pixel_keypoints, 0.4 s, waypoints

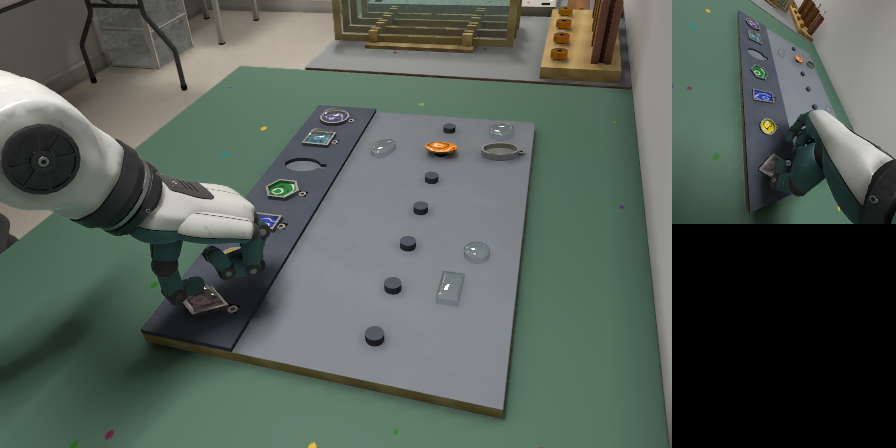R -108 57 538, 8 81 58, 80 -41 45, 16, tips 17 25 107, 17 69 108, 7 43 74, -9 41 66, -21 38 59. Base. Camera 380, -8 -81 -59

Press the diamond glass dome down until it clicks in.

R360449519369622515407591518t500499500i500500500m500500500r500500500l500501501 B500500500
